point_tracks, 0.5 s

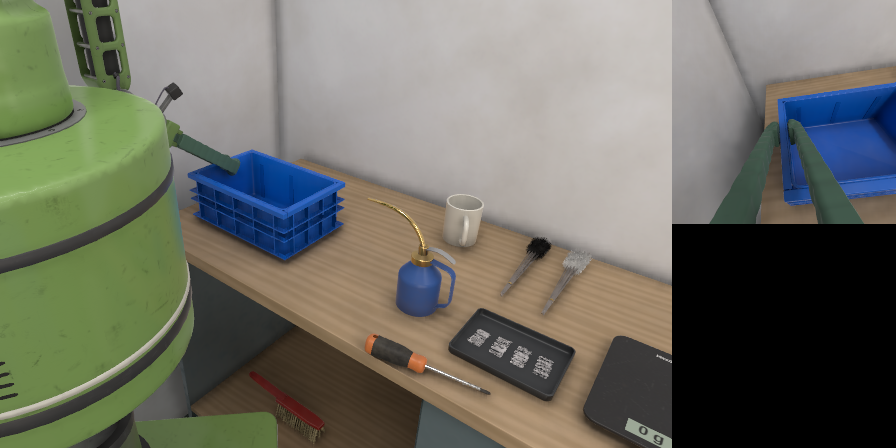R -266 -146 1197, 47 23 85, 78 33 -53, 15. Camera 1387, 3 -87 -50
0: (188.6, 144.5, 1.095)
1: (219.9, 160.7, 1.206)
2: (229.6, 164.5, 1.187)

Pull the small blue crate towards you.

0: (190.2, 147.9, 1.078)
1: (223.9, 164.8, 1.185)
2: (229.6, 167.1, 1.174)
